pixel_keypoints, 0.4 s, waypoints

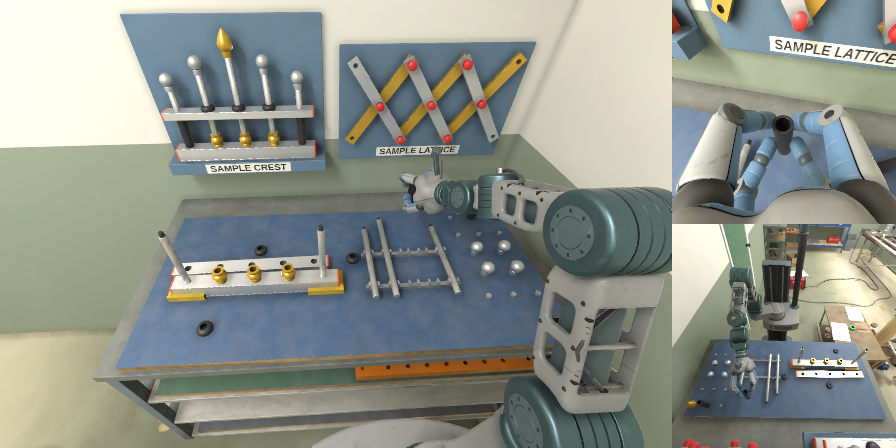R 222 -99 861, -21 -17 96, 79 55 27, 31, tips 0 -25 156, 23 0 156, 0 24 156, -25 0 157. Base. Head -4 43. Camera 683, 0 -73 -68

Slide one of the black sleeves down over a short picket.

R563439437533438441543448440t500505498i488500495m499489495r512500495 B500500500
